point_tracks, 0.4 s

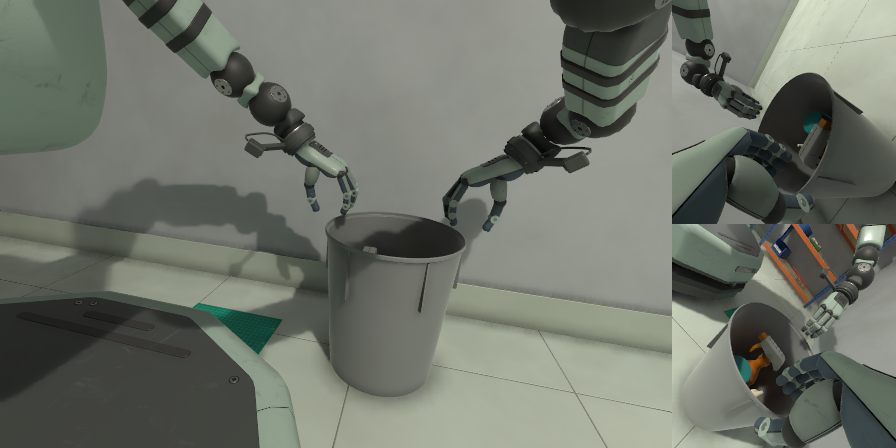R 225 -4 563, -13 94 32, -96 -19 19, 40, tips 13 13 104, 18 66 105, 3 66 105, -10 66 102. L -11 -31 610, 5 90 44, -97 -6 25, 40, tips 13 -13 104, 18 -66 105, 4 -66 105, -10 -66 102. Camera 457, 6 -95 -31
0: (489.3, 148.1, 0.525)
1: (488.5, 224.2, 0.558)
2: (451.1, 217.2, 0.569)
3: (0.013, 0.013, 0.104)
4: (0.018, 0.066, 0.105)
5: (0.003, 0.066, 0.105)
6: (-0.010, 0.066, 0.102)
10: (324.7, 139.0, 0.557)
11: (313.3, 204.9, 0.617)
12: (345.1, 206.6, 0.602)
13: (0.013, -0.013, 0.104)
14: (0.018, -0.066, 0.105)
15: (0.004, -0.066, 0.105)
16: (-0.010, -0.066, 0.102)

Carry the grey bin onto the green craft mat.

0: (484.5, 163.3, 0.528)
1: (481.7, 237.6, 0.561)
2: (449.1, 231.3, 0.571)
3: (0.013, 0.018, 0.104)
4: (0.018, 0.061, 0.105)
5: (0.003, 0.061, 0.105)
6: (-0.010, 0.061, 0.102)
10: (324.8, 153.5, 0.559)
11: (315.3, 217.9, 0.618)
12: (343.1, 219.7, 0.605)
13: (0.013, -0.018, 0.104)
14: (0.018, -0.061, 0.105)
15: (0.004, -0.061, 0.105)
16: (-0.010, -0.061, 0.102)
